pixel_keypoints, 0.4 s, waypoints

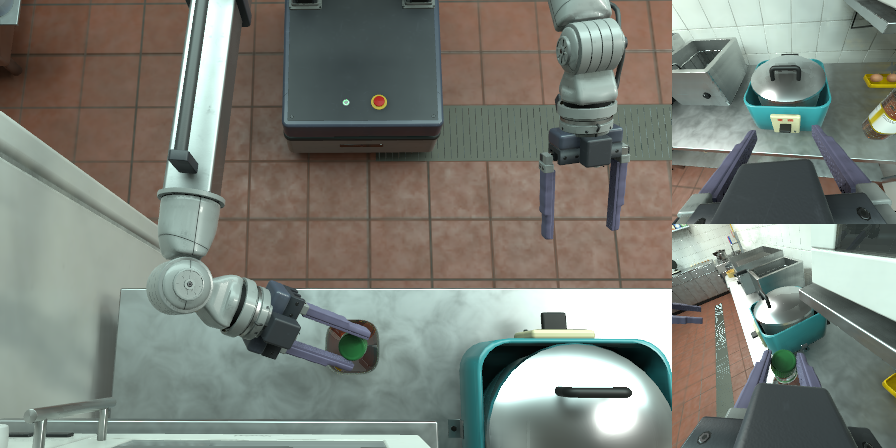R 20 159 778, 82 37 44, -46 88 10, 35. L 336 1 829, 12 90 41, -99 14 -2, 80. Camera 1082, -2 -23 -97

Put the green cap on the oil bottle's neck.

R439638504518668514513690503 L746375501706507500777493500
